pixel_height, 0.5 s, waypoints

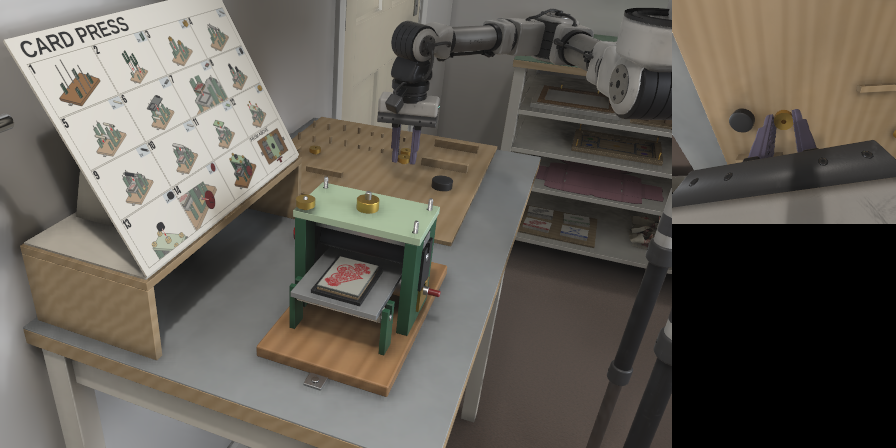R 152 480 1154, 1 100 1, -98 0 21, 24. Base. Camera 550, 2 48 88, 100 -4 0

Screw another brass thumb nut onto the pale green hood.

R375153142499445500488 B500500500
